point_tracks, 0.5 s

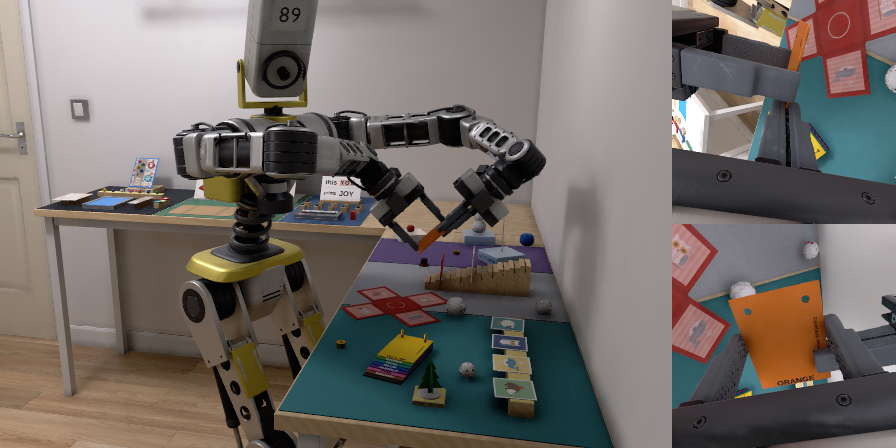R 193 18 1311, 69 72 9, 71 -65 -25, 69. L 219 10 1275, -71 65 25, 69 72 9, 1. Base. Camera 512, 0 -97 -24
0: (388.2, 190.2, 1.300)
1: (411.6, 245.6, 1.322)
2: (443.7, 217.8, 1.299)
10: (489.1, 188.5, 1.244)
11: (446.6, 231.6, 1.276)
12: (439.6, 224.2, 1.274)
base: (0.000, 0.000, 0.000)

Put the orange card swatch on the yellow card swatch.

0: (387.7, 190.5, 1.300)
1: (412.5, 244.6, 1.321)
2: (441.7, 219.3, 1.301)
10: (489.6, 188.6, 1.244)
11: (449.3, 234.0, 1.276)
12: (438.0, 221.9, 1.273)
